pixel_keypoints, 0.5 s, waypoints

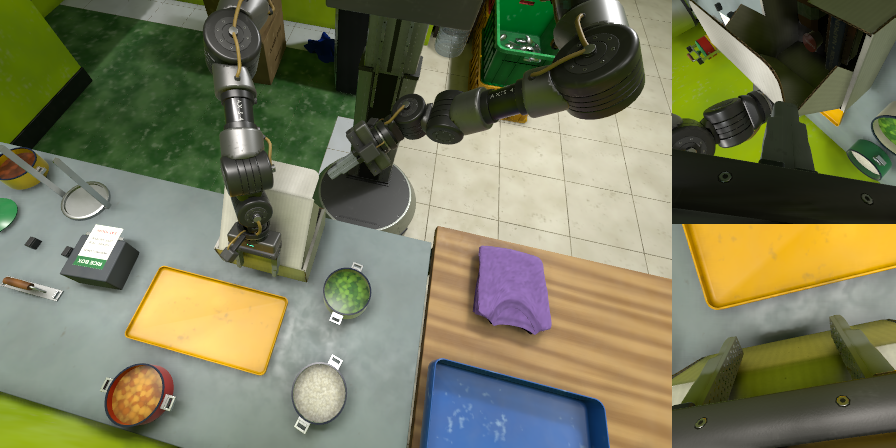R -194 105 806, -11 70 71, -97 -24 9, 80. L -5 -118 751, -81 52 28, 59 72 37, 0. Base. Camera 850, 3 -46 -89

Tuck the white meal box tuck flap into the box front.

R418513502440569501403554501 L503371458462424463455409458 B500500500
